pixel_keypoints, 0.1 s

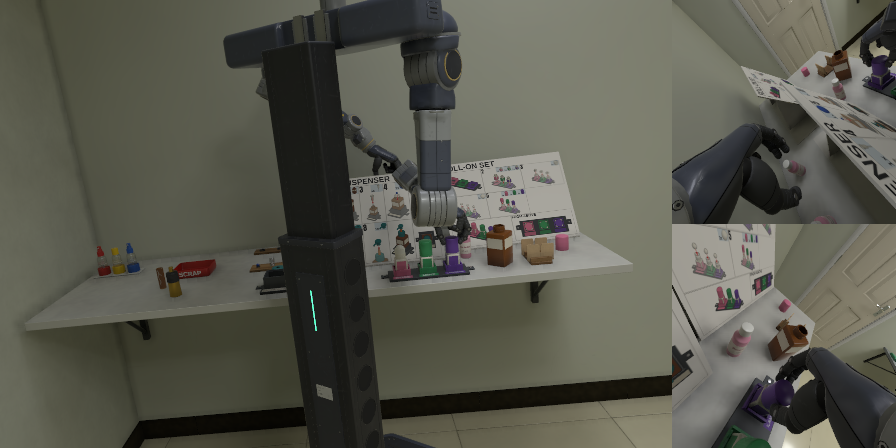R 336 46 1488, 12 96 25, 99 -12 0, 30, tips 15 24 124, 25 68 126, 7 69 125, -10 42 56, -22 41 51. L 185 -146 1796, 12 96 25, -99 9 13, 50, tips 16 -14 124, 24 -79 125, 6 -79 125, -10 -40 66, -21 -39 60. Base. Camera 532, -12 -96 -24

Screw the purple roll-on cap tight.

R611462501604524500624520499t500498500i500502500m500502500r499500500l500499501 L548386500540438500562435500t500500500i500499500m500499500r500500500l501500499
